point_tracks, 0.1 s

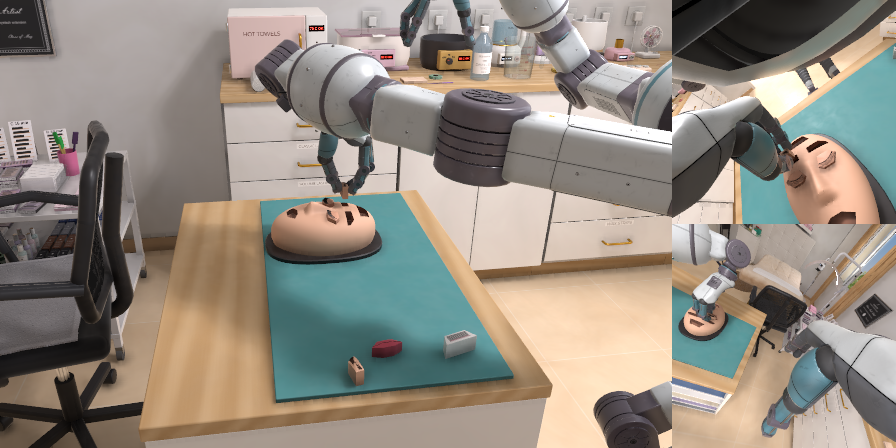R 237 -426 1354, 0 90 44, -100 -1 1, 119, tips 21 -14 152, 30 130 154, 6 130 155. L 19 -80 1175, -1 90 44, -100 2 -6, 8, tips 21 -43 153, 30 -72 154, 5 -70 155. Base. Camera 1371, 0 -90 -44
0: (442.2, -18.5, 1.301)
1: (468.3, 37.8, 1.353)
2: (407.7, 37.7, 1.355)
3: (0.021, -0.014, 0.152)
4: (0.030, 0.130, 0.154)
5: (0.006, 0.130, 0.155)
10: (345.5, 124.7, 1.122)
11: (337.5, 183.1, 1.174)
12: (351.4, 182.9, 1.176)
13: (0.021, -0.043, 0.153)
14: (0.030, -0.072, 0.154)
15: (0.005, -0.070, 0.155)
base: (0.000, 0.000, 0.000)

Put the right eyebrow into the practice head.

0: (442.3, -18.6, 1.301)
1: (468.3, 37.8, 1.353)
2: (407.8, 37.6, 1.355)
10: (345.4, 127.7, 1.125)
11: (339.4, 185.9, 1.177)
12: (349.4, 185.7, 1.178)
13: (0.022, -0.054, 0.149)
14: (0.030, -0.065, 0.152)
15: (0.006, -0.066, 0.153)
